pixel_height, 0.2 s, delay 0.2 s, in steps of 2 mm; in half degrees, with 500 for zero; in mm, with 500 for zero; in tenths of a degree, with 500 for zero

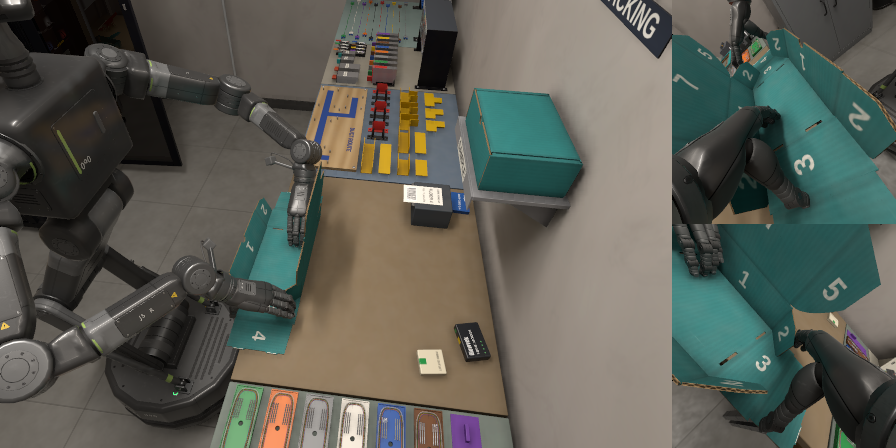R -158 851 519, 6 100 1, 98 -6 17, 96, tips 15 -23 117, 22 115 119, 4 116 120, -12 117 116, -28 113 96. L -95 873 817, 1 100 -3, 13 2 99, 96, tips 17 22 117, 21 -116 119, 4 -116 120, -12 -116 116, -28 -113 96. Base. Camera 1733, 2 72 69, 100 -2 0

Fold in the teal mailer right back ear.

R266292444503496485500t500500500i501499501m500500500r500500500l500500500 L296229422503501501500t500494502i500500500m499503503l500500500 B500500500
